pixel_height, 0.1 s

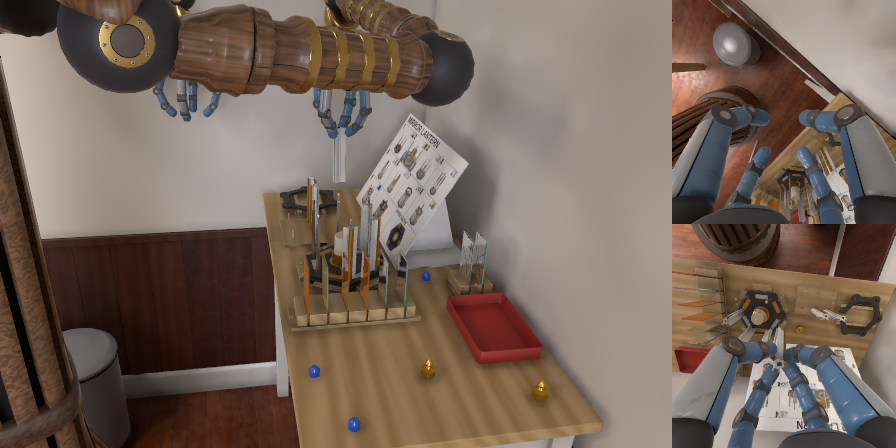R 17 369 1251, 0 100 1, 48 -1 87, 17, tips 0 -27 179, 13 0 178, 0 10 178, -24 1 178. L -369 394 1457, 1 100 0, -4 0 100, 66, tips 0 43 179, 42 0 179, 0 -42 179, -42 0 179. Camera 694, 1 44 90, 100 -3 0

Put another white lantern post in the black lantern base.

R340133312499511500485t500519490i476501484m501477484r523493487 L189109299500500500501t500500500i500500500m500500500r500500500
